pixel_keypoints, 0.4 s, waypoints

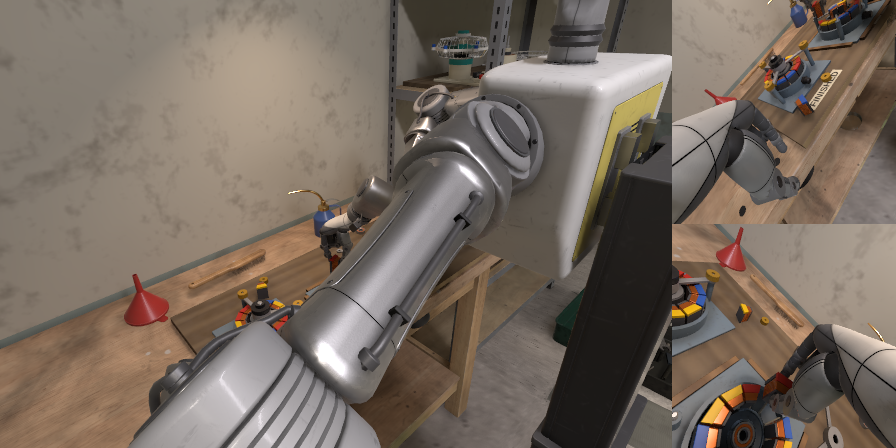R 1 94 1069, 4 88 47, -84 -23 50, 11, tips 15 32 134, 17 68 135, 7 49 68, -11 47 60. L -178 340 687, 5 88 47, 25 45 -86, 22, tips 14 -24 134, 16 -78 135, 7 -46 80, -11 -43 71. Base. Camera 709, -4 -88 -47

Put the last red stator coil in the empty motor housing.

R498503513503562513498559508t501514496i502486496m500500501r500500500 L384718500397809497396774503t500500500i500500500m500500500r500500499 B500500500
